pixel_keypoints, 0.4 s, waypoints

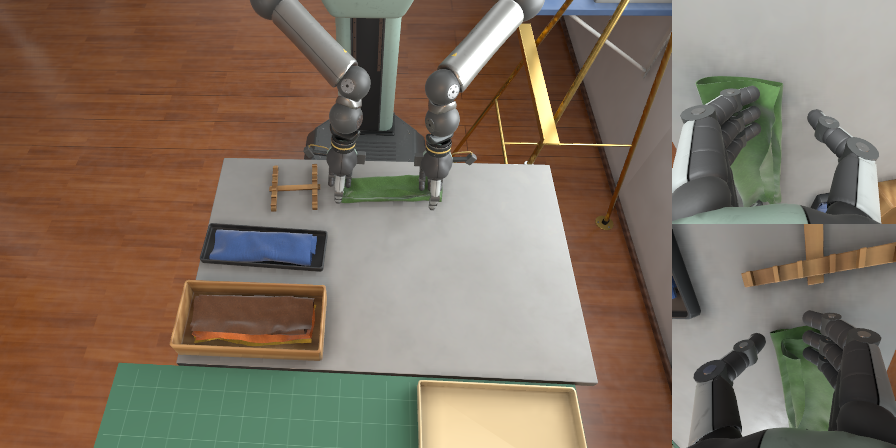R 8 -91 1314, -6 67 74, 6 -74 67, 41, tips 0 -30 145, 23 28 147, 0 28 146, -23 29 146. L 250 -77 1299, 4 68 73, -7 73 -68, 52, tips 0 36 145, 23 -34 147, 0 -34 147, -23 -34 147. Base. Camera 1870, -4 -54 -84

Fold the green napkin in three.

R505396500501457502503438498t500500500i500500500m500500500r500500500 L599402502595471500593440504t500500500i500500500m500500500r500500500 B500500500
